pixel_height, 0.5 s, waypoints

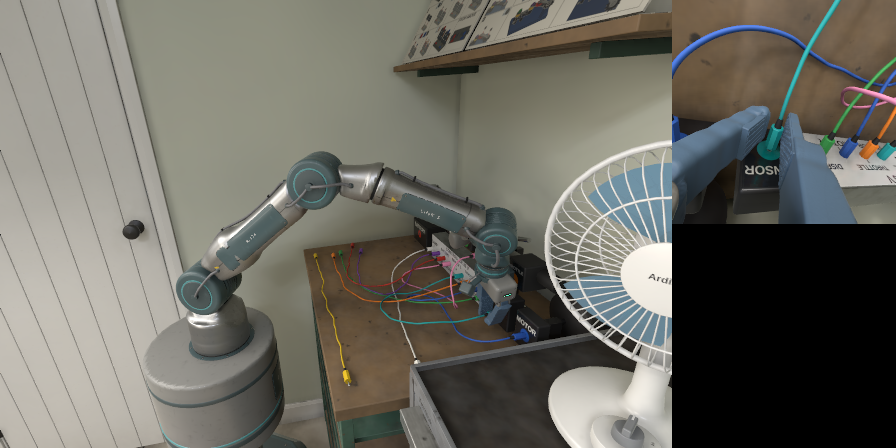R 324 526 739, 10 95 29, -19 -27 95, 17. Base. Camera 568, -3 35 94, 100 7 0

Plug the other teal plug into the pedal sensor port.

R486313034502506488500 B500500500
